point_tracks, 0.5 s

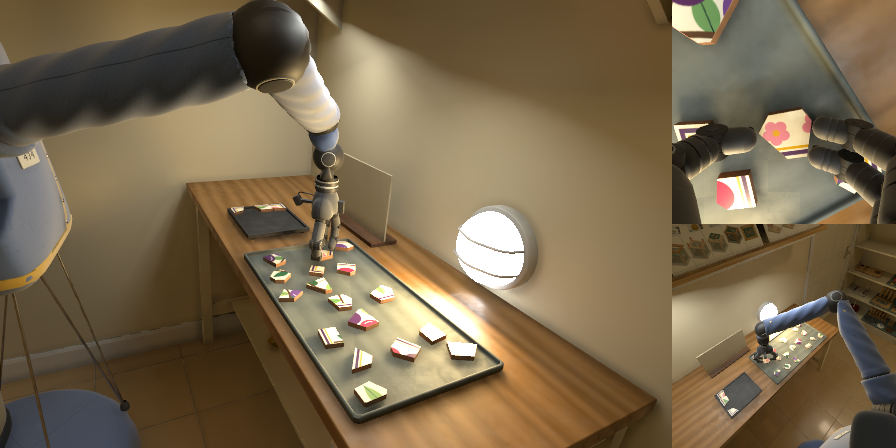R -36 78 1147, -7 93 37, 24 -34 91, 49, tips 0 -37 160, 15 35 161, -15 35 161. Base. Camera 519, 7 -93 -37
0: (324.1, 209.9, 1.103)
1: (317.9, 257.2, 1.115)
2: (324.8, 246.8, 1.178)
3: (0.000, -0.037, 0.160)
4: (0.015, 0.035, 0.161)
5: (-0.015, 0.035, 0.161)
base: (0.000, 0.000, 0.000)

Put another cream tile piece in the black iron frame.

0: (323.9, 211.5, 1.105)
1: (318.2, 258.0, 1.120)
2: (324.3, 248.8, 1.176)
3: (0.000, -0.032, 0.159)
4: (0.015, 0.031, 0.160)
5: (-0.015, 0.031, 0.160)
